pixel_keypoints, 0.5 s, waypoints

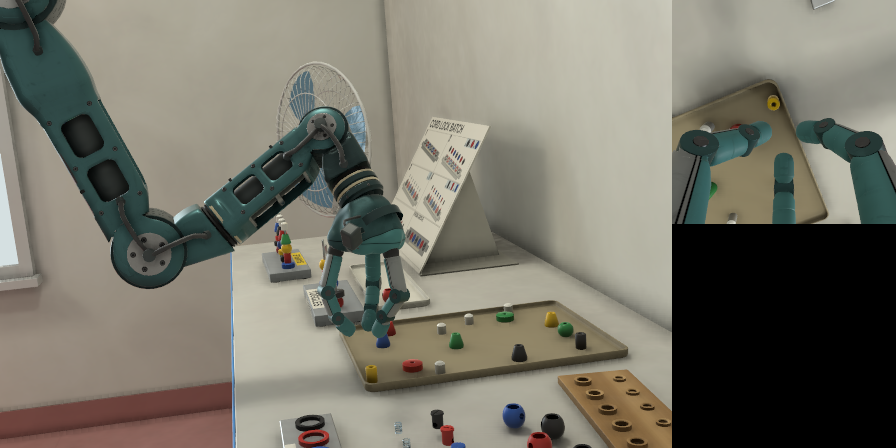R 37 124 1021, -1 99 10, -73 -8 68, 26, tips 0 -21 152, 19 11 153, -18 11 153. Base. Camera 1163, -9 -98 -18

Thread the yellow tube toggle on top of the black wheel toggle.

R535526479545675478521666477t500500500i500500500m500500500 B500500500
